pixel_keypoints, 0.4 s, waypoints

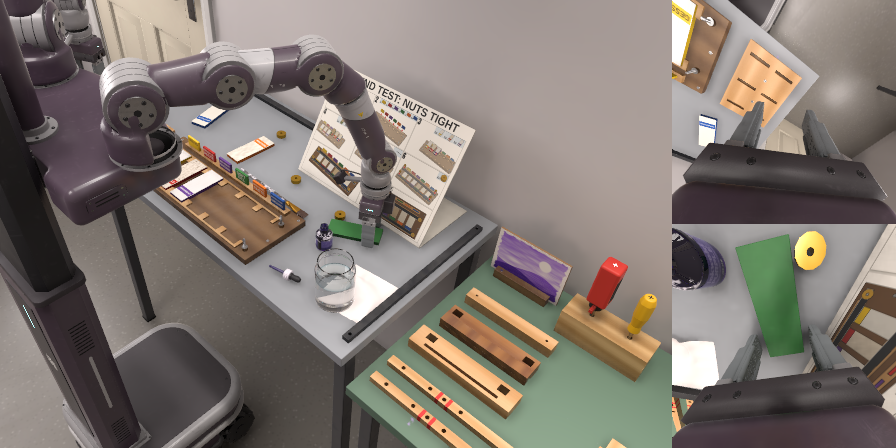R 84 18 1450, -3 74 67, 27 -64 72, 67. L -649 -379 1616, -2 74 67, -94 -24 23, 55. Base. Camera 1828, 2 -74 -68

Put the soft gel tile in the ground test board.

R537454501532520513536503490 L245223500 B500500500
